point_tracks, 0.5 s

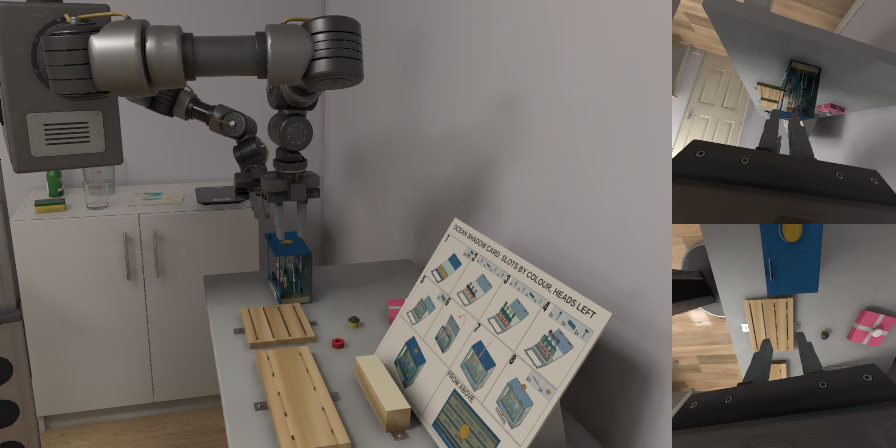R -93 17 1316, -2 95 30, 91 -12 41, 34. L -185 -28 1600, 22 78 -58, 96 -6 27, 14. Base. Camera 602, 1 -95 -30
0: (289.3, 174.1, 1.280)
1: (277.3, 232.7, 1.305)
2: (301.8, 229.6, 1.327)
10: (254.1, 176.2, 1.670)
11: (267.7, 211.5, 1.605)
12: (254.1, 212.3, 1.596)
base: (0.000, 0.000, 0.000)

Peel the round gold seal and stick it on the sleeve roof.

done
